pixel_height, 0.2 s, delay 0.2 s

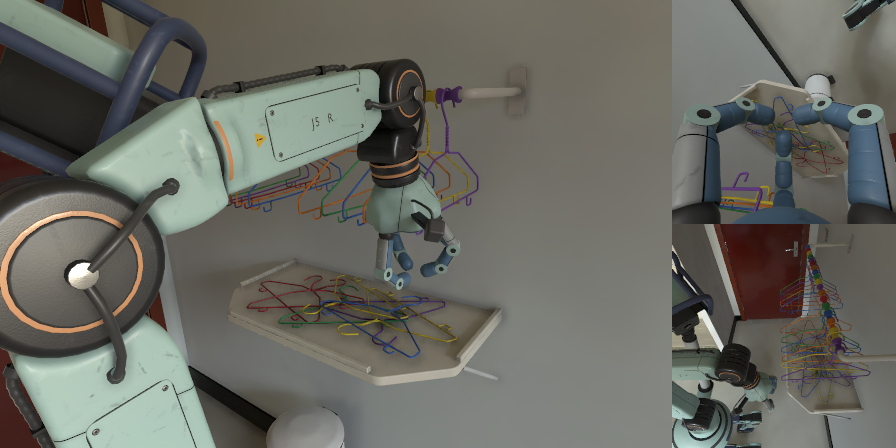R 93 231 535, 16 97 20, -96 10 28, 21, tips 0 -19 133, 16 9 133, -17 9 132. Base. Camera 490, -2 27 96, 100 7 0

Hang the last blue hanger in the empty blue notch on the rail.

R412295228500500500501t500499500i500500500m500500501 B500500500
